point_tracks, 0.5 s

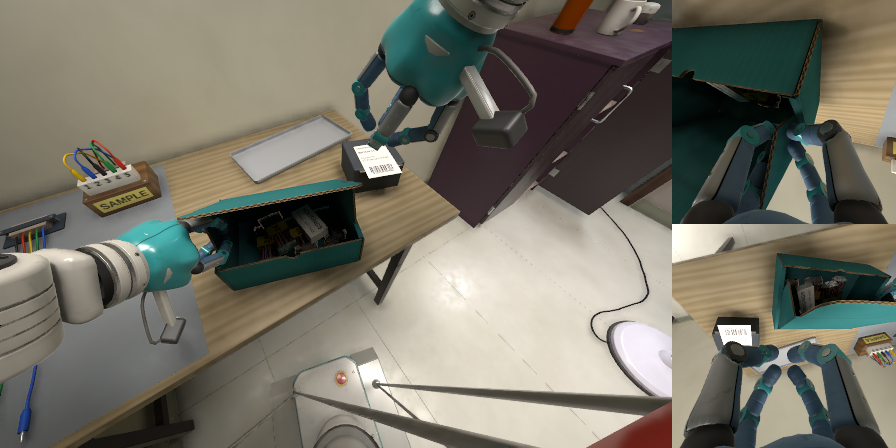R 54 -111 267, -28 30 91, -86 -50 -10, 18, tips 0 -17 121, 14 0 119, 0 14 120, -13 0 120. L -182 19 346, 22 -19 96, -51 81 28, 9, tips 0 13 120, 9 0 123, 0 -10 122, -15 0 123. Base. Head -17 53. Camera 395, 0 -60 -80
0: (459.9, 12.9, 0.157)
1: (393.5, 138.3, 0.268)
2: (366.8, 121.0, 0.265)
3: (0.000, -0.017, 0.121)
4: (0.014, 0.000, 0.119)
5: (0.000, 0.014, 0.120)
6: (-0.013, 0.000, 0.120)
10: (132.9, 264.0, 0.231)
11: (213.6, 242.9, 0.350)
12: (220.6, 227.8, 0.342)
13: (0.000, 0.013, 0.120)
14: (0.009, 0.000, 0.123)
15: (0.000, -0.010, 0.122)
16: (-0.015, 0.000, 0.123)
base: (0.000, 0.000, 0.000)
head: (-0.301, 0.929)

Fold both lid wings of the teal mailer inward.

0: (263.8, 7.4, 0.146)
1: (305.7, 157.3, 0.247)
2: (268.0, 140.2, 0.256)
3: (0.000, -0.022, 0.123)
4: (0.022, 0.000, 0.123)
5: (0.000, 0.022, 0.123)
6: (-0.022, 0.000, 0.123)
10: (78.4, 315.8, 0.190)
11: (188.3, 279.5, 0.312)
12: (202.1, 248.9, 0.297)
13: (0.000, 0.024, 0.122)
14: (0.025, 0.000, 0.123)
15: (0.000, -0.025, 0.123)
16: (-0.026, 0.000, 0.123)
